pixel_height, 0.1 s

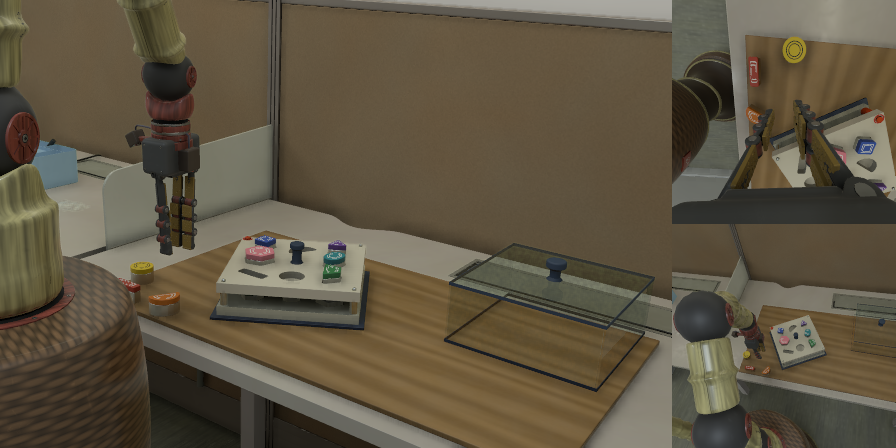R -257 449 1266, 1 100 0, 48 0 88, 30. Base. Camera 564, 1 31 95, 100 -4 0

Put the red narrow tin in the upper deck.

R144251094500506501500 B500500500
